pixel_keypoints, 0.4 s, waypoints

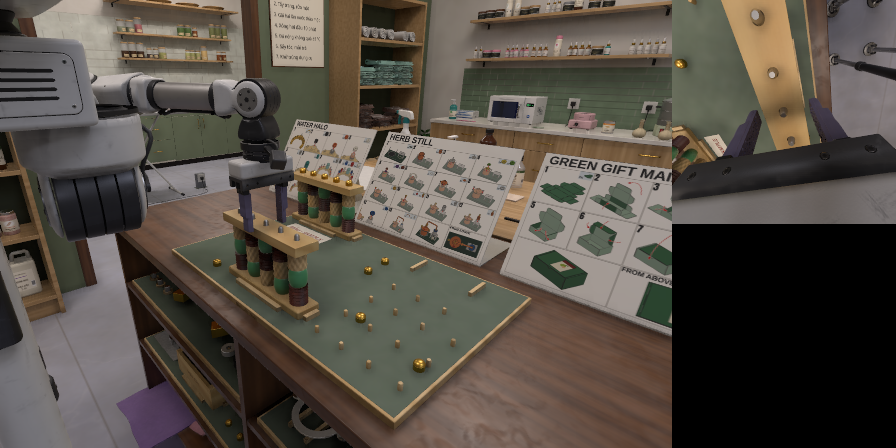R -136 -7 745, 0 93 36, -73 24 -64, 64. Base. Camera 431, 1 -93 -36

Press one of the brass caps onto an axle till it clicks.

R395357556416447519388452559
